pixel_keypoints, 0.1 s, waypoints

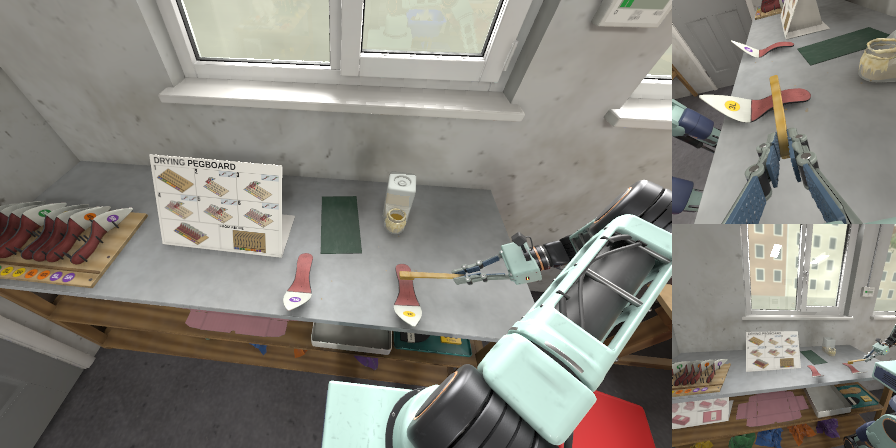R 361 150 793, -83 33 46, 5 -76 64, 13. Base. Head 6 49. Camera 761, 0 -66 -75

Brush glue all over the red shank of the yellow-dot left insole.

R671564503626585509624574501 B500500500 E499500
